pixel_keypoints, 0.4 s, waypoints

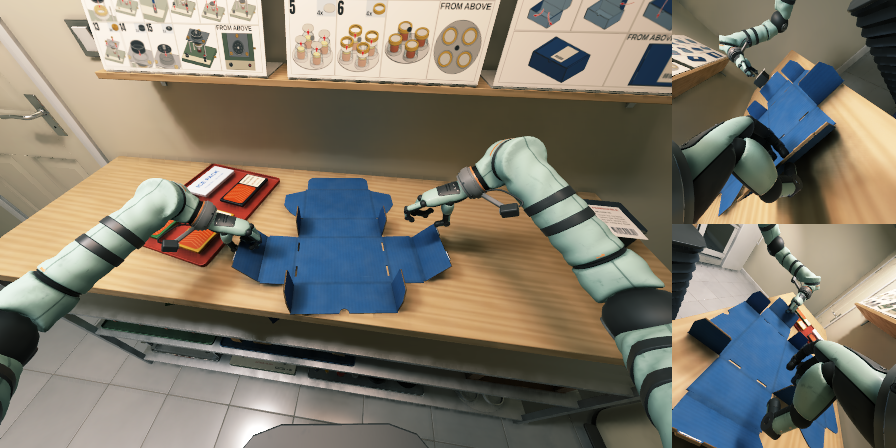R 196 1 549, -12 69 72, -98 -17 1, 29, tips 13 11 91, 13 67 91, 5 36 62. L -206 61 588, 16 67 72, -98 20 3, 4, tips 15 -24 90, 16 -45 92, 6 -36 63. Base. Head 0 39. Camera 512, 0 -70 -72

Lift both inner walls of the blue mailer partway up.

R555434529553500523533495527t500500500i500501500m500500500 L389485499411537499417535499t501490497i501507495m500500497 B500500500 E500500
